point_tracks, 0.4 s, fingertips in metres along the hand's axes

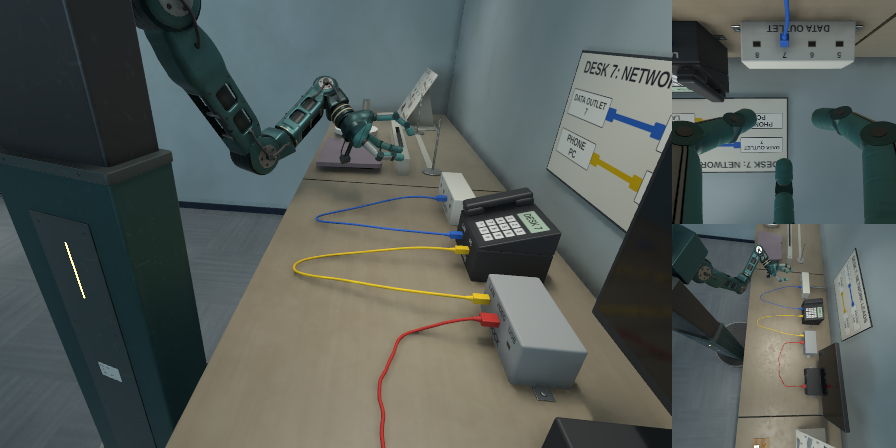R 167 -200 957, 93 37 9, 26 -80 54, 60, tips 0 -38 152, 33 19 153, -33 19 152. Base. Camera 434, 3 -89 -46
0: (357.2, 126.4, 0.946)
1: (397.6, 155.8, 0.936)
2: (402.9, 134.3, 0.979)
3 thumb: (0.000, -0.038, 0.152)
4 index: (0.033, 0.019, 0.153)
5 middle: (-0.033, 0.019, 0.152)
base: (0.000, 0.000, 0.000)

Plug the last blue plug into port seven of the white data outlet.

0: (356.4, 126.2, 0.945)
1: (397.1, 155.2, 0.934)
2: (402.3, 133.6, 0.977)
4 index: (0.033, 0.019, 0.152)
5 middle: (-0.033, 0.019, 0.153)
